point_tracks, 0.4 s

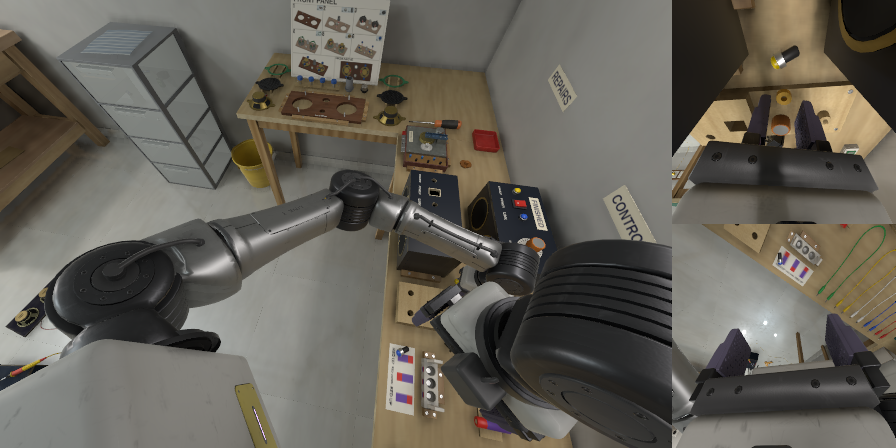R 138 144 267, 0 51 86, 54 73 -43, 94. L 324 171 596, 0 51 86, 90 37 -22, 33. Base. Camera 653, 0 -51 -86
0: (539.3, 345.8, 0.164)
1: (424.4, 308.5, 0.292)
2: (503.8, 408.4, 0.243)
10: (494.8, 277.1, 0.493)
11: (478.2, 297.4, 0.590)
12: (456.3, 288.2, 0.601)
base: (0.000, 0.000, 0.000)

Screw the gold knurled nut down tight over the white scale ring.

0: (539.5, 345.5, 0.164)
1: (424.5, 308.4, 0.292)
2: (503.9, 408.2, 0.243)
10: (493.1, 278.1, 0.498)
11: (477.0, 298.1, 0.595)
12: (455.2, 288.9, 0.607)
